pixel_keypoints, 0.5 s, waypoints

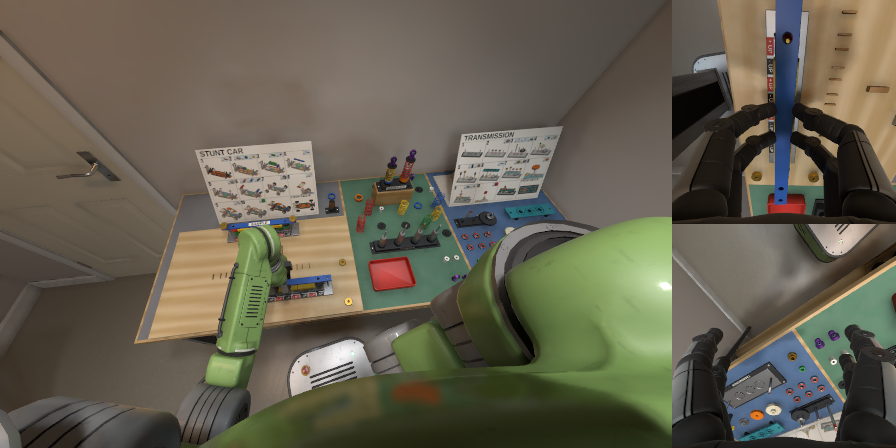R 517 195 610, 0 55 84, -90 -37 24, 126, tips 18 -74 147, 18 74 147, -18 74 147, -18 -74 147. L -168 183 701, 0 55 84, -13 -83 54, 14, tips 19 15 145, 18 -15 145, -18 -15 145, -18 15 146. Base. Camera 795, 0 -55 -84

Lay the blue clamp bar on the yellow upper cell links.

R724583500 L438565508446582502446590512t500481491i500527487m500528485r500471484 B500500500
